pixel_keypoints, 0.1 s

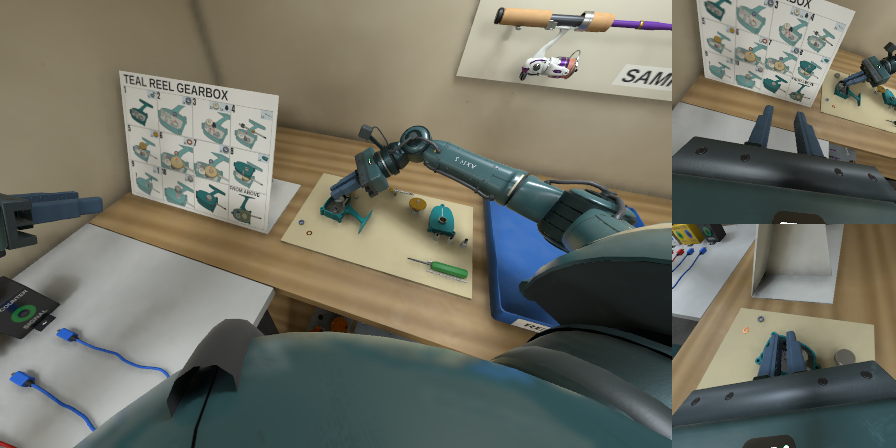R 1 -79 618, -82 42 39, -7 -75 66, 9. L -340 -28 335, 22 -22 95, 96 20 -18, 30. Base. Head -20 49. Camera 474, 0 -66 -75

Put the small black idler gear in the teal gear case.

R543415504500457510499448502 B500500500
